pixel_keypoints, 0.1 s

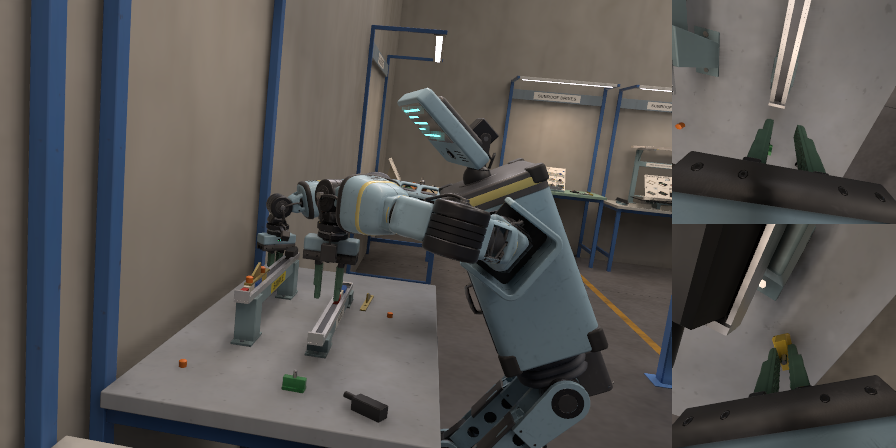R -192 149 1854, -9 98 17, -82 2 -58, 13. L -19 147 1262, -10 98 16, 98 12 -14, 30. Base. Camera 501, 10 -98 -16

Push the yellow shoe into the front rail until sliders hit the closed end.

R442491496441548494436548498 L496519500 B500500500
